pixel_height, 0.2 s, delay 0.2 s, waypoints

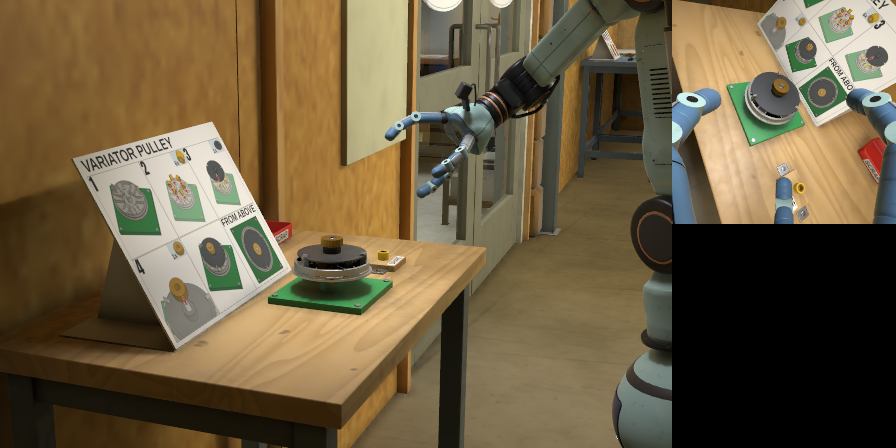R 138 280 1590, -78 51 -37, -41 3 91, 120, tips 0 -68 147, 59 34 147, -59 34 147. Base. Camera 486, 0 23 97, 100 0 0

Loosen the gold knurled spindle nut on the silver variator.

R404168201505505479484t500505500i491495500m509495500 B500500500
